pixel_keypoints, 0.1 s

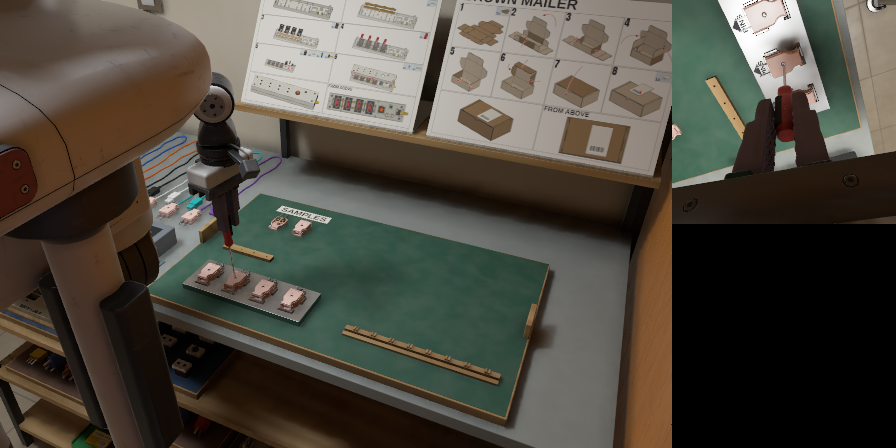R -188 -4 1007, 1 85 53, -56 45 -70, 15. Base. Camera 1505, 0 -84 -54

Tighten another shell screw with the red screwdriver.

R384407503398494500387503507 B500500500
